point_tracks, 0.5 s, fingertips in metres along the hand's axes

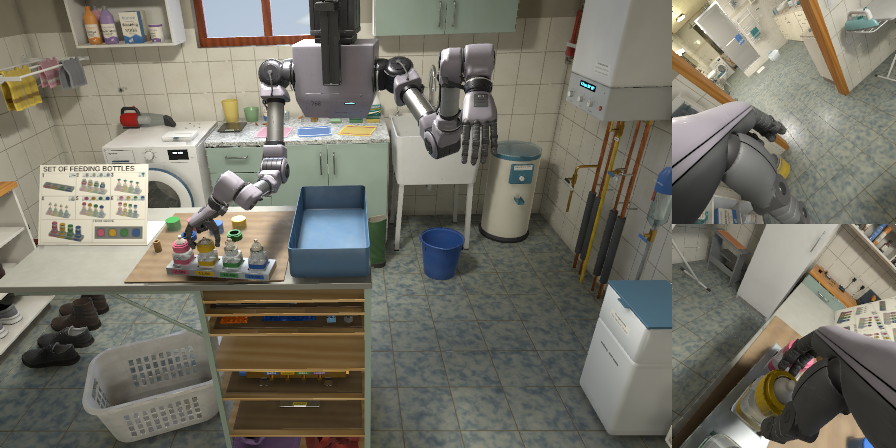R -423 64 1499, 3 88 48, -100 3 1, 61, tips 14 9 125, 24 84 125, 5 85 125, -12 43 57, -28 39 52. L 321 -179 1131, 3 88 47, 18 -46 87, 96, tips 15 12 123, 26 -105 124, 5 -106 125, -16 -106 122, -40 -102 103. Base. Camera 851, -3 -88 -47
0: (197.6, 209.6, 1.441)
1: (216.6, 242.3, 1.498)
2: (191.7, 243.2, 1.499)
3 thumb: (0.014, 0.009, 0.125)
4 index: (0.024, 0.084, 0.125)
5 middle: (0.005, 0.085, 0.125)
6 ring: (-0.012, 0.043, 0.057)
7 little: (-0.028, 0.039, 0.052)
10: (471.9, 100.3, 1.075)
11: (465.0, 142.4, 1.182)
12: (468.4, 158.0, 1.081)
13 thumb: (0.015, 0.012, 0.123)
14 index: (0.026, -0.105, 0.124)
15 middle: (0.005, -0.106, 0.125)
16 ring: (-0.016, -0.106, 0.122)
17 little: (-0.040, -0.102, 0.103)
base: (0.000, 0.000, 0.000)

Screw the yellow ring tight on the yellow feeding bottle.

0: (197.9, 209.3, 1.442)
1: (213.0, 236.5, 1.532)
2: (194.9, 248.9, 1.465)
3 thumb: (0.015, 0.006, 0.125)
4 index: (0.024, 0.087, 0.125)
5 middle: (0.005, 0.088, 0.125)
6 ring: (-0.012, 0.040, 0.065)
7 little: (-0.027, 0.038, 0.059)
10: (471.9, 100.4, 1.076)
11: (465.0, 142.5, 1.182)
12: (468.4, 158.0, 1.081)
